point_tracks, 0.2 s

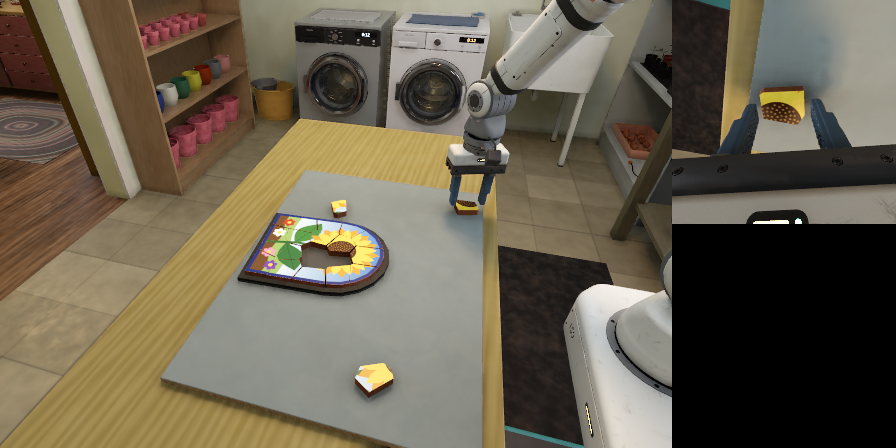R 288 -56 897, 0 80 60, -100 3 -4, 53. Camera 539, -1 -80 -60
0: (478.1, 147.4, 0.826)
1: (483.2, 197.1, 0.899)
2: (450.2, 198.0, 0.896)

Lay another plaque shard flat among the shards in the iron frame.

0: (478.3, 147.6, 0.826)
1: (483.4, 197.0, 0.900)
2: (450.5, 198.0, 0.897)
